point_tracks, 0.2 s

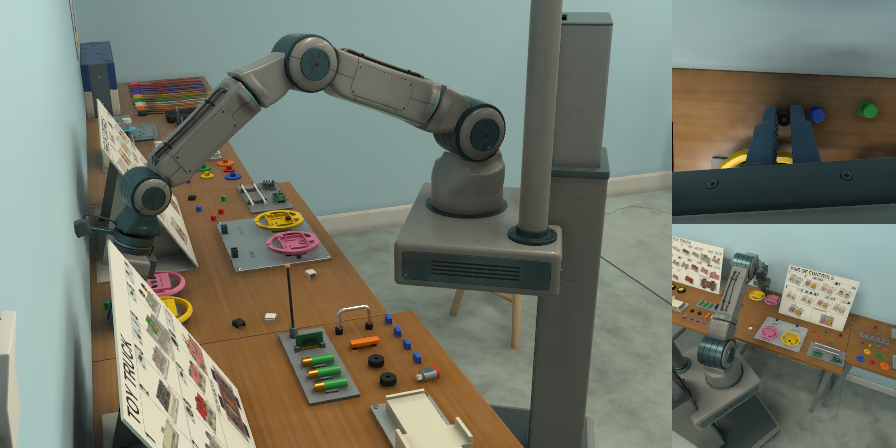R -376 155 1412, -28 94 21, -40 -31 86, 11. Base. Camera 674, -3 -93 -37
0: (130.0, 248.6, 1.387)
1: (115.5, 317.8, 1.399)
2: (112.5, 310.5, 1.426)
base: (0.000, 0.000, 0.000)

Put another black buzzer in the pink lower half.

0: (136.1, 234.0, 1.387)
1: (121.1, 302.2, 1.403)
2: (118.9, 297.4, 1.421)
